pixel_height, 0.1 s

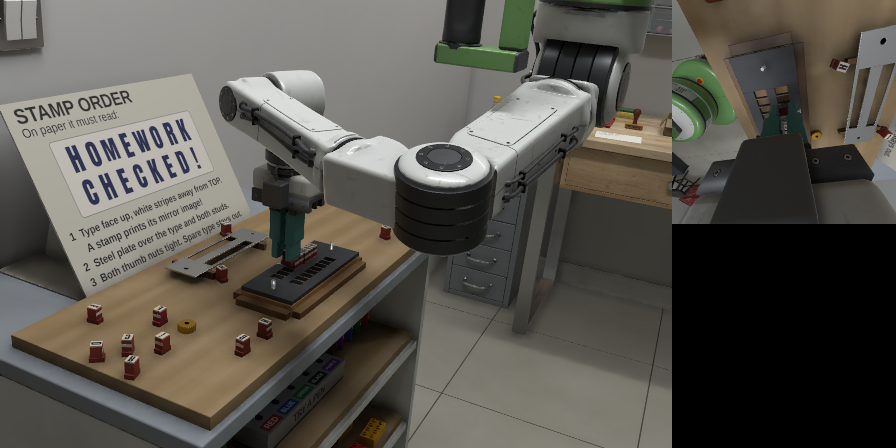R -46 407 954, 0 100 0, -89 1 46, 13. Base. Camera 487, 2 35 93, 100 -7 0

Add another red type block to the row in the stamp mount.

R285255069500500500487 B500500500
